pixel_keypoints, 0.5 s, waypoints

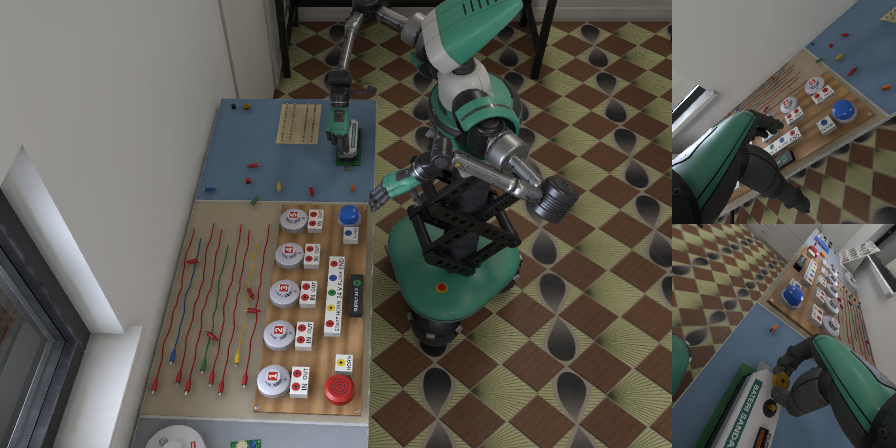R 27 -253 2163, 4 64 77, -9 77 -63, 16, tips 15 31 124, 25 60 125, 8 64 125, -10 43 56, -22 42 51. L 160 -59 1762, 3 64 77, 100 2 -6, 96, tips 15 12 123, 21 -106 124, 4 -106 125, -13 -107 122, -28 -104 102. Base. Camera 1563, -4 -64 -77

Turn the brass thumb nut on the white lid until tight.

R506342500508380498506386503t505531487i496485494m498483492r500500500l500500500 L560419500 B500500500
